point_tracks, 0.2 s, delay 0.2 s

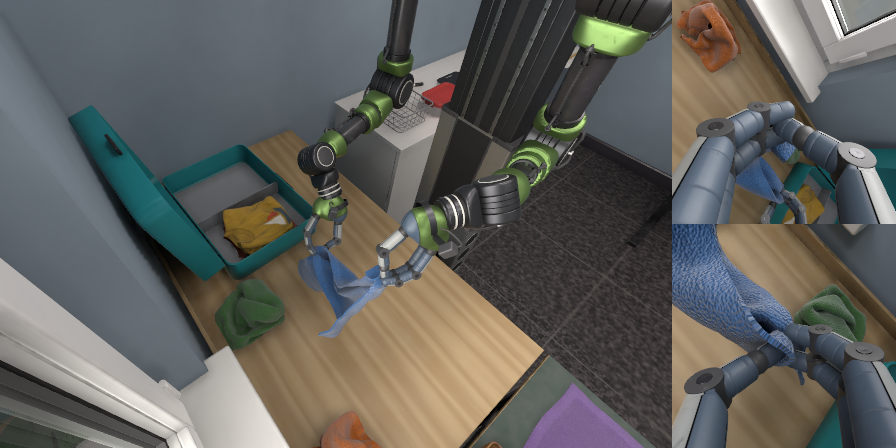R -49 69 907, -30 95 13, -93 -26 -24, 0, tips 0 -6 141, 12 9 144, -12 6 144. L 89 95 629, -59 77 24, -79 -49 -38, 0, tips 0 0 140, 12 0 143, -12 -2 144. Base. Camera 942, 3 -64 -77
0: (330.1, 205.7, 0.892)
1: (320.0, 250.5, 0.909)
2: (312.7, 248.6, 0.905)
3: (0.000, -0.006, 0.141)
4: (0.012, 0.009, 0.144)
5: (-0.012, 0.006, 0.144)
10: (427.9, 224.4, 0.600)
11: (380.3, 273.0, 0.625)
12: (388.4, 277.8, 0.633)
13: (0.000, 0.000, 0.140)
14: (0.012, 0.000, 0.143)
15: (-0.012, -0.002, 0.144)
base: (0.000, 0.000, 0.000)

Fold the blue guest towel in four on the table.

0: (332.8, 190.0, 0.846)
1: (314.2, 234.4, 0.868)
2: (307.2, 231.5, 0.861)
3: (0.000, 0.017, 0.127)
4: (0.012, -0.011, 0.134)
5: (-0.012, -0.012, 0.134)
10: (444.6, 251.5, 0.596)
11: (396.8, 299.8, 0.623)
12: (404.7, 303.7, 0.631)
13: (0.000, -0.019, 0.127)
14: (0.012, 0.016, 0.133)
15: (-0.012, 0.017, 0.133)
